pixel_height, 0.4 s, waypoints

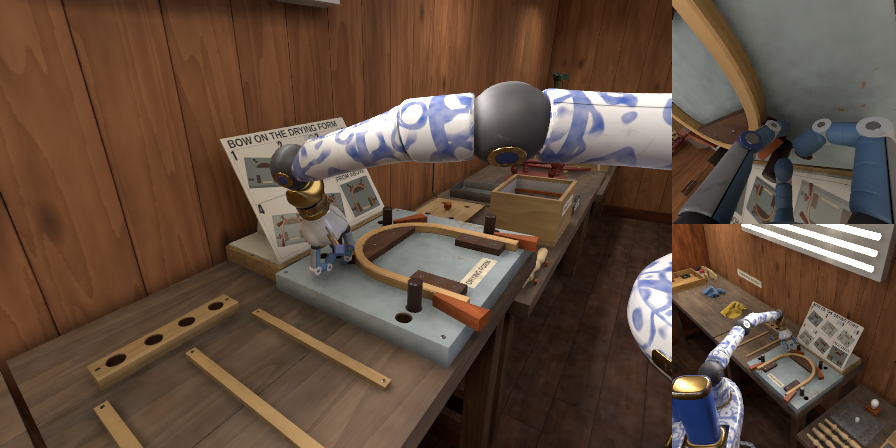R -7 356 687, 29 89 35, -95 21 24, 9, tips 0 0 147, 16 10 108, -17 9 108. Base. Camera 414, -2 37 93, 100 6 0

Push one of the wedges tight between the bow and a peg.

R340258059501500502501t500500500i500500500m501500501 B500500500
